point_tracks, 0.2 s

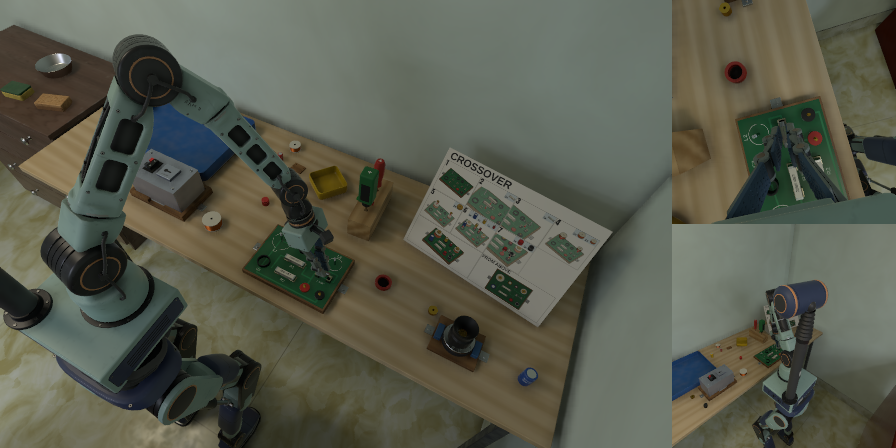R -37 114 1085, 23 69 68, -49 69 -53, 10. Base. Camera 1010, 1 -60 -80
0: (308.3, 235.6, 1.003)
1: (323.8, 262.2, 1.092)
2: (318.1, 270.6, 1.077)
base: (0.000, 0.000, 0.000)

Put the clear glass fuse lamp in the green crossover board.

0: (308.7, 237.0, 1.004)
1: (323.3, 264.8, 1.091)
2: (319.4, 270.5, 1.080)
